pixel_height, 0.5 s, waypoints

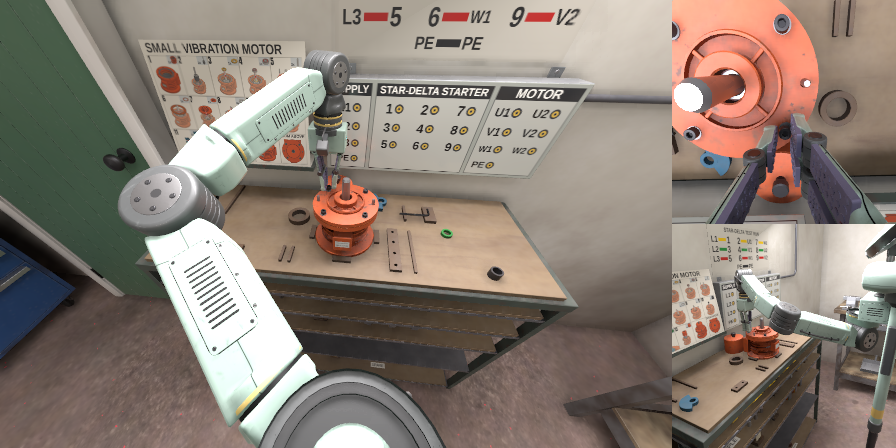R -18 330 517, 0 100 -1, -99 0 14, 13. Base. Head 9 43. Camera 495, 0 69 73, 100 0 0

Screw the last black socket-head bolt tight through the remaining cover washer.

R328180166499367500503 B500500500
